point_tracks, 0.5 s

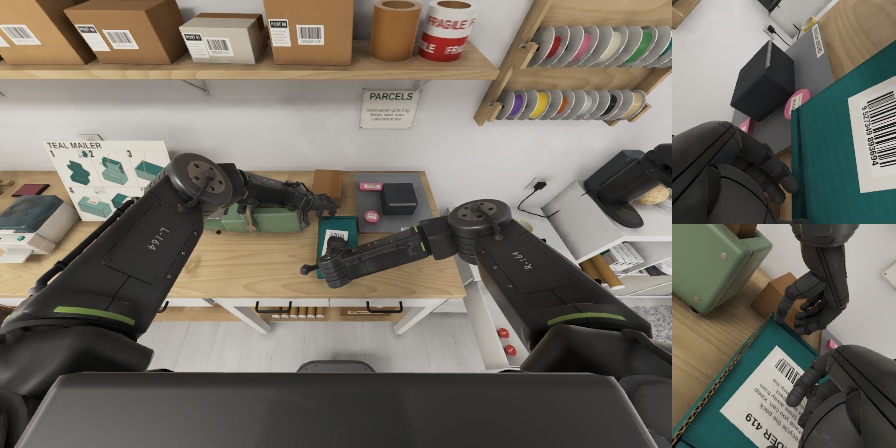R -9 98 708, 0 48 88, 4 -88 48, 21, tips 14 16 91, 14 63 92, 5 37 63, -8 34 56, -18 33 51. L -33 -28 799, 1 44 90, -90 38 -18, 20, tips 13 -23 104, 17 -55 106, 3 -55 105, -11 -56 103, -23 -58 92. Base. Head 0 54. Camera 1585, 0 -58 -81
0: (331.8, 238.3, 0.602)
1: (332.0, 260.2, 0.698)
2: (332.6, 248.1, 0.717)
3: (0.014, 0.016, 0.091)
4: (0.014, 0.063, 0.092)
5: (0.005, 0.037, 0.063)
6: (-0.008, 0.034, 0.056)
7: (-0.018, 0.033, 0.051)
10: (324.0, 196.8, 0.692)
11: (320.6, 217.4, 0.796)
12: (330.8, 213.1, 0.803)
13: (0.013, -0.023, 0.104)
14: (0.017, -0.055, 0.106)
15: (0.003, -0.055, 0.105)
16: (-0.011, -0.056, 0.103)
17: (-0.023, -0.058, 0.092)
base: (0.000, 0.000, 0.000)
head: (0.002, 0.950)

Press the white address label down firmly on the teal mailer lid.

0: (331.8, 240.3, 0.618)
1: (331.8, 262.2, 0.713)
2: (332.8, 250.3, 0.733)
6: (-0.008, 0.034, 0.055)
10: (324.3, 197.7, 0.696)
11: (320.2, 218.4, 0.799)
12: (331.3, 213.8, 0.807)
13: (0.013, -0.023, 0.105)
14: (0.018, -0.062, 0.107)
15: (0.004, -0.055, 0.105)
